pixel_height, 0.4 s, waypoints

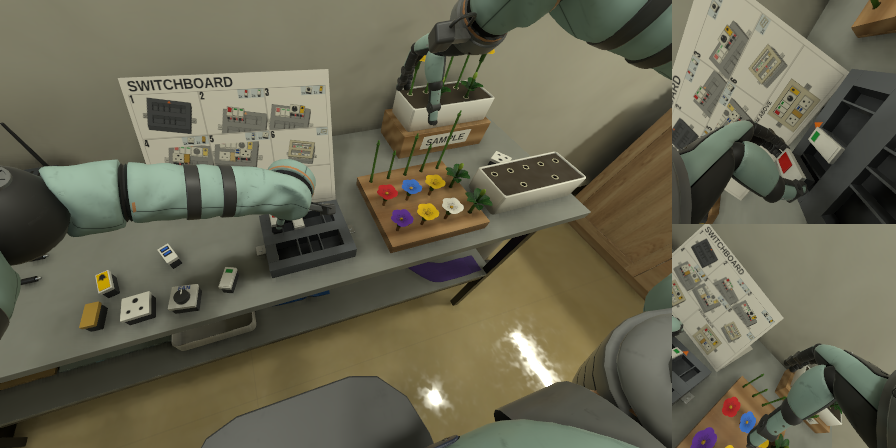R 134 227 409, 0 100 0, -30 0 95, 81, tips 13 -10 103, 18 89 104, 3 90 105. L -109 483 374, -18 98 -6, 29 0 -96, 40, tips 12 -13 105, 17 -65 105, 3 -66 105. Base. Camera 553, 3 80 59, 100 -4 0

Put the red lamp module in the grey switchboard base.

R416099326 L277216064501498500485t501479495i500514498m500507499 B500500500
